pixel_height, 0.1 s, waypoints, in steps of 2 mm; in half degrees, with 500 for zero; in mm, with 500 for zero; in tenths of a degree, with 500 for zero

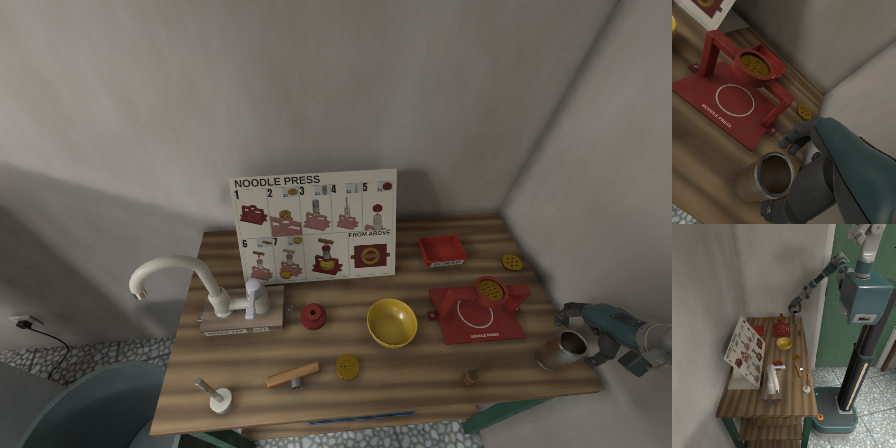R 496 631 238, -1 100 -1, -18 1 98, 66, tips 15 6 124, 23 88 125, 6 88 125, -10 40 66, -22 39 60. Base. Camera 1543, 0 75 67, 100 0 0

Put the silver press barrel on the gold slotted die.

R569343445500500500490t500505500i500495500m500495500r500500499l501500500 B501501500
